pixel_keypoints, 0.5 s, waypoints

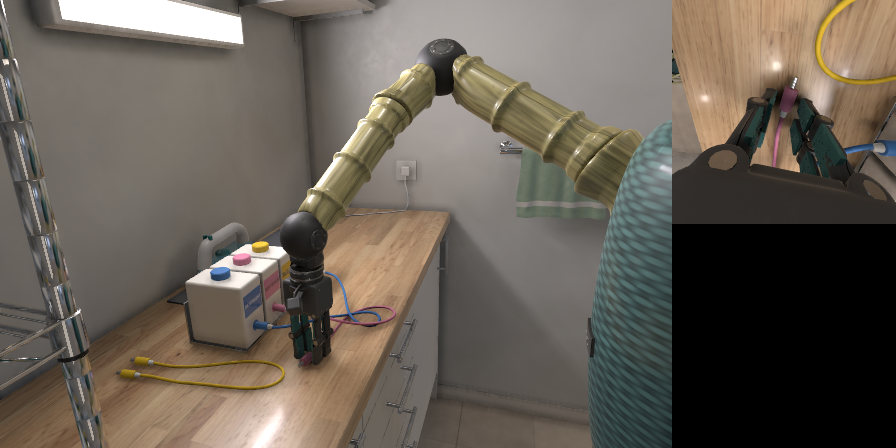R -47 242 871, 5 96 28, -85 -11 52, 30. Base. Camera 502, -5 -96 -29

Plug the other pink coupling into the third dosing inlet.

R472602501480687510471683492 B500500500
